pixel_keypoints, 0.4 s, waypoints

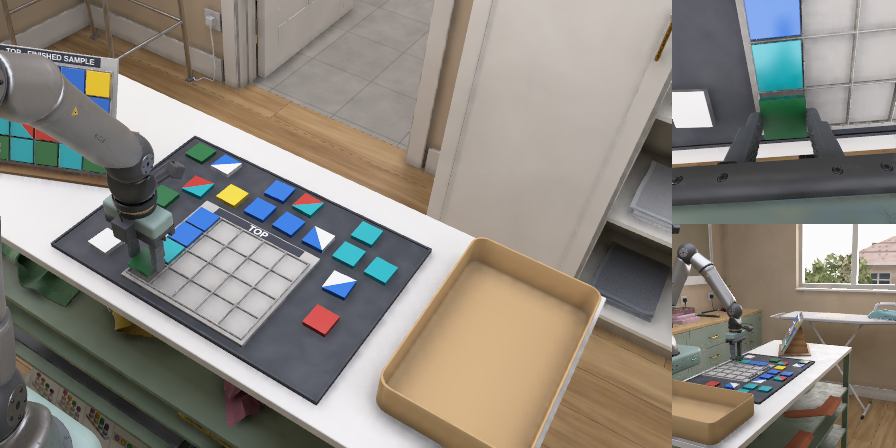R -329 57 1207, -7 71 70, 84 42 -34, 45. Base. Camera 1818, 7 -71 -70

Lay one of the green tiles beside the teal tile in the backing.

R302480507299542505324565507 B500500500
